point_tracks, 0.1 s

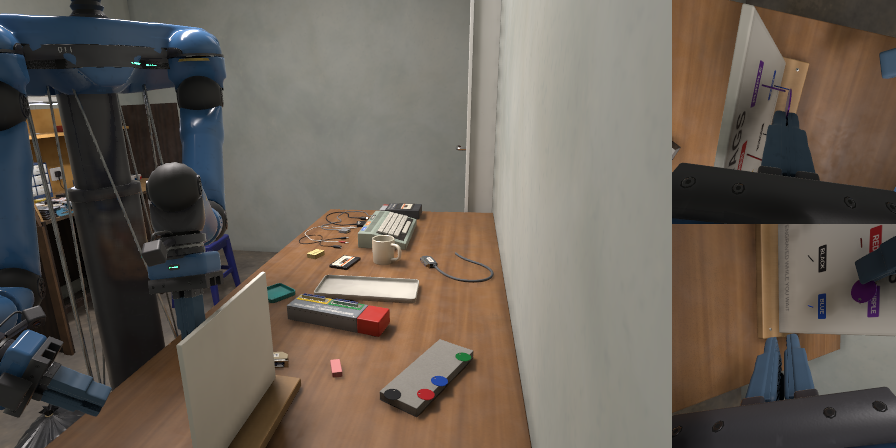R -329 240 619, 83 47 29, 54 -81 -23, 9. L -209 168 662, 13 99 -2, -96 13 26, 0. Camera 521, -5 -96 -27
0: (4.0, 364.9, 0.584)
1: (91.0, 405.9, 0.622)
2: (99.9, 390.8, 0.616)
10: (182.5, 256.1, 0.665)
11: (186.6, 337.8, 0.665)
12: (198.7, 336.9, 0.660)

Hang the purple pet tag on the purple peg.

0: (4.0, 364.9, 0.584)
1: (90.9, 406.1, 0.622)
2: (100.0, 390.6, 0.616)
10: (184.6, 257.4, 0.663)
11: (188.8, 339.2, 0.663)
12: (200.7, 338.3, 0.658)
